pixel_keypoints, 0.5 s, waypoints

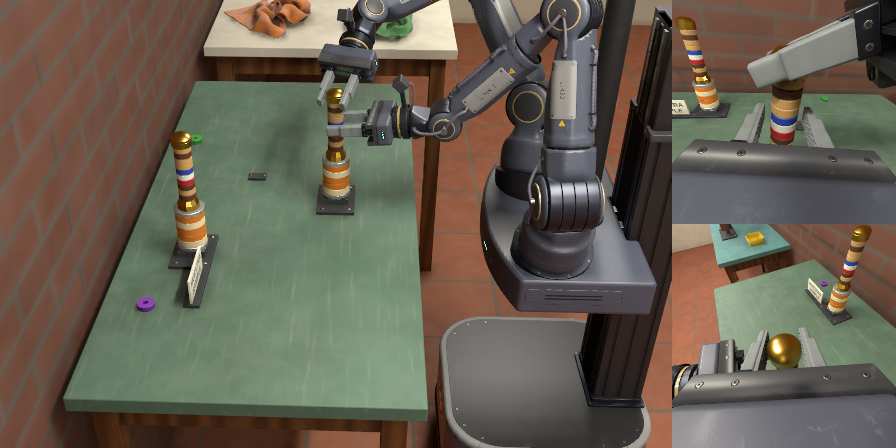R -7 -244 1718, -33 85 -42, -93 -20 31, 37. L -1 -202 1762, -97 1 24, 19 -55 81, 48. Base. Camera 1760, 0 -83 -56

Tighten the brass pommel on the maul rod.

R525249495498316503489312499 L576350483521348487514370486 B500500500
